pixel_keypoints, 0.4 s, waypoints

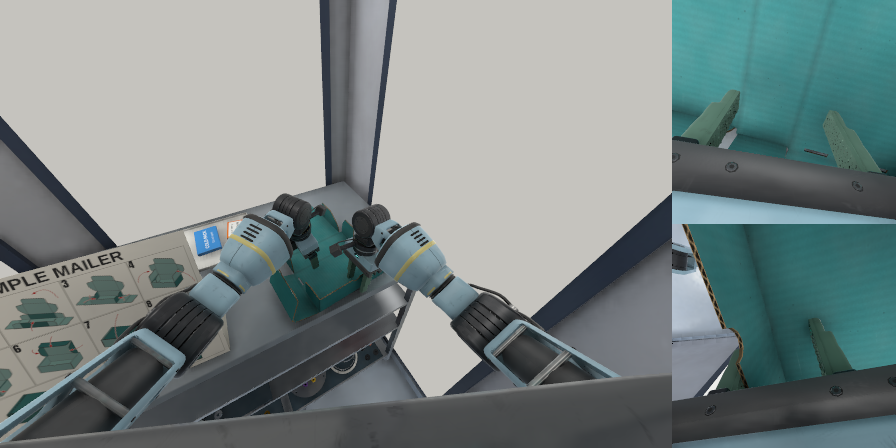R 61 164 687, -11 83 55, -56 -51 65, 50. L -89 90 729, 7 58 81, 57 65 -51, 86. Base. Head -5 42. Camera 599, 0 -74 -67

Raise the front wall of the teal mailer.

R526539516529600507512573516 L459499439476545474452511447 B500500500
